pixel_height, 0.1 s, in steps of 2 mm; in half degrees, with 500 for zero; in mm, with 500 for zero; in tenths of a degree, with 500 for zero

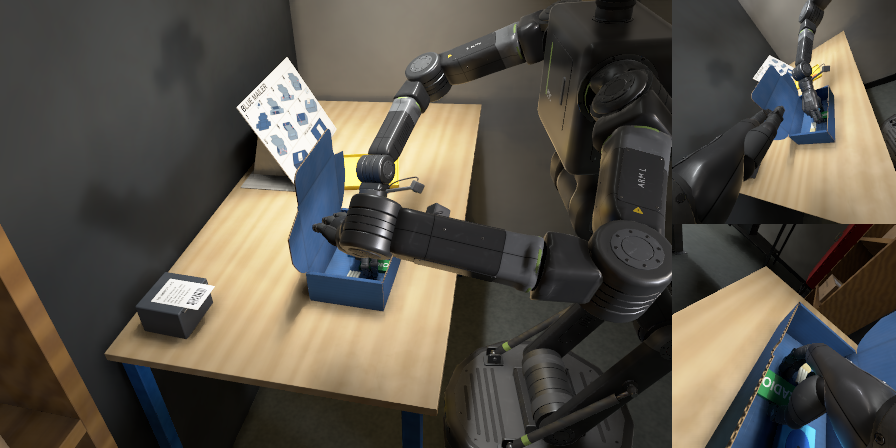R 20 831 1026, 0 100 0, -30 0 -95, 49, tips 15 15 125, 24 81 126, 6 77 125, -10 40 65, -22 41 57. L -10 578 710, -4 98 17, 25 18 -95, 30, tips 55 -104 74, 27 -143 97, 4 -154 102, -18 -145 97, -40 -123 86. Base. Camera 1649, -5 57 82, 100 9 0

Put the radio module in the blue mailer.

R374263409500500500499t500500500i500497500m500501500r500500501l501499501 L360265535500500500501t499500501i500499500m500501500r500501500l500500500 B500500500
